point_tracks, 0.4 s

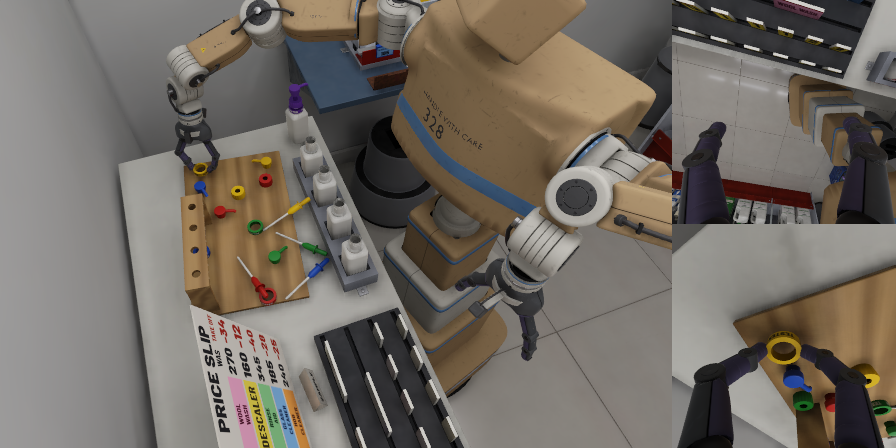R -368 -155 1304, -4 72 69, 99 14 -9, 33, tips 0 -25 145, 0 24 146. L 259 155 790, 0 56 83, -59 -67 46, 126, tips 0 75 146, 0 -74 147. Base. Camera 1876, 0 -56 -83
0: (192.1, 128.0, 1.221)
1: (190.1, 164.6, 1.306)
2: (208.8, 167.1, 1.302)
3: (0.000, -0.025, 0.145)
4: (0.000, 0.024, 0.146)
10: (514.8, 283.4, 0.691)
11: (460.9, 284.7, 0.824)
12: (526.3, 352.2, 0.757)
13: (0.000, 0.075, 0.146)
14: (0.000, -0.074, 0.147)
base: (0.000, 0.000, 0.000)

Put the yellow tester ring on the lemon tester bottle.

0: (206.0, 118.0, 1.145)
1: (207.6, 158.6, 1.229)
2: (222.7, 157.6, 1.232)
3: (0.000, -0.010, 0.141)
4: (0.000, 0.002, 0.139)
10: (515.1, 283.1, 0.691)
11: (461.1, 284.3, 0.824)
12: (526.5, 351.9, 0.757)
